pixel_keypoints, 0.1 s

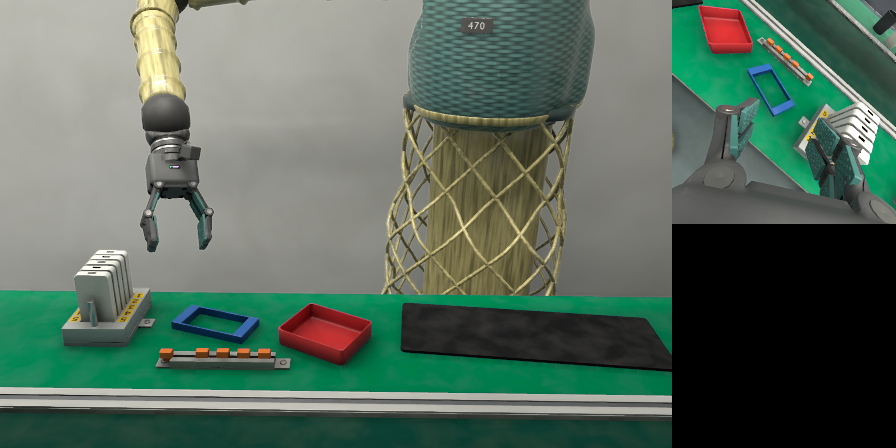R -260 23 999, 19 92 -33, -90 3 -43, 72. Base. Camera 1257, 0 -93 -37

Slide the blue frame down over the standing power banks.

R336430470377527486323535473 B500500500
